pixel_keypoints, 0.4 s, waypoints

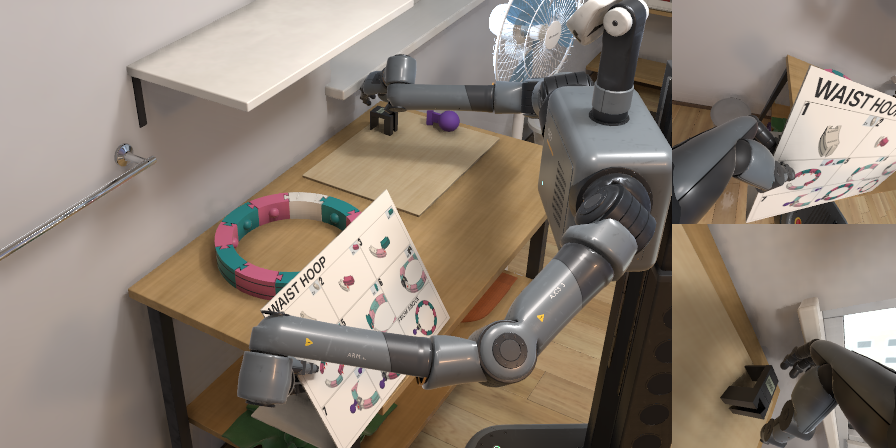R 130 -325 2428, 34 35 87, -83 -32 45, 77, tips 16 -1 123, 28 94 125, 6 91 125, -17 94 121. L -49 243 1512, 68 9 73, 73 -18 -66, 0, tips 17 -39 124, 24 -52 126, 6 -53 124, -13 -54 121. Camera 1205, -2 -82 -57

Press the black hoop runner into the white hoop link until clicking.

R533287501564326500531312502t500500500i500500500m500509498r500500500 L416717501473713501465715501t507468484i498520491m500508496r499503499
